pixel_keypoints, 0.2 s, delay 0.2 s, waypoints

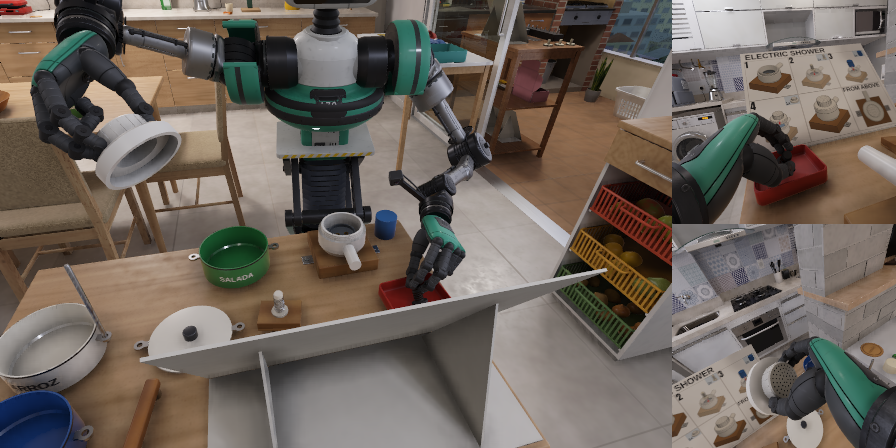R -234 -99 408, 66 75 7, -51 51 -69, 50, tips 14 14 124, 24 79 125, 6 80 125, -10 43 56, -22 42 51. L 139 102 654, -44 89 -9, -29 -4 96, 15, tips 14 -31 124, 24 -59 125, 6 -63 125, -10 -43 56, -22 -42 51. Base. Camera 508, 2 -81 -59

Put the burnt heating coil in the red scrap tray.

R208235495309351486264377510t502527495i499488498m499487497r500500500l501499501 L606494500572581508585589491t501505500i500492500m500495500r500503510l501503507 B501500500
